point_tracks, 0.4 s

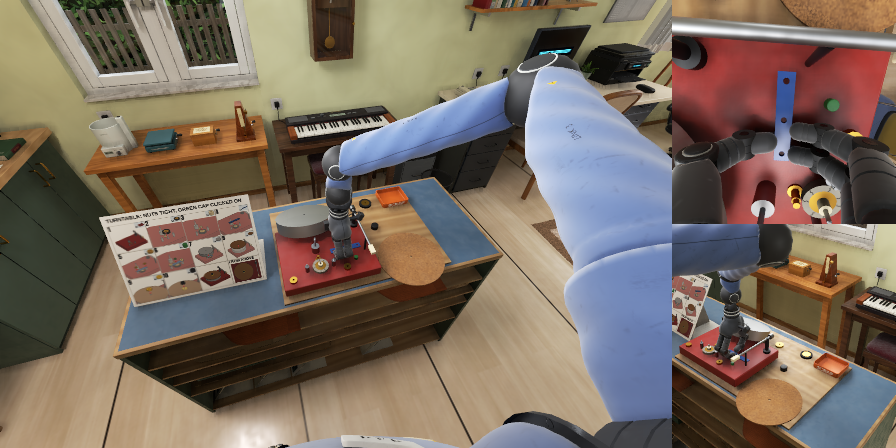R 11 91 961, 1 69 72, 28 69 -66, 12, tips 0 -20 159, 15 15 160, -15 15 160. Base. Head -7 46. Camera 1674, 0 -69 -72
0: (338.0, 225.4, 0.875)
1: (336.7, 245.2, 0.972)
2: (339.3, 252.1, 0.951)
3: (0.000, -0.020, 0.159)
4: (0.015, 0.015, 0.160)
5: (-0.015, 0.015, 0.160)
base: (0.000, 0.000, 0.000)
head: (-0.118, 0.799)

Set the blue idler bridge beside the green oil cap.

0: (337.9, 225.4, 0.875)
1: (336.5, 244.8, 0.973)
2: (339.3, 252.2, 0.950)
3: (0.000, -0.022, 0.159)
4: (0.015, 0.018, 0.160)
5: (-0.015, 0.017, 0.160)
base: (0.000, 0.000, 0.001)
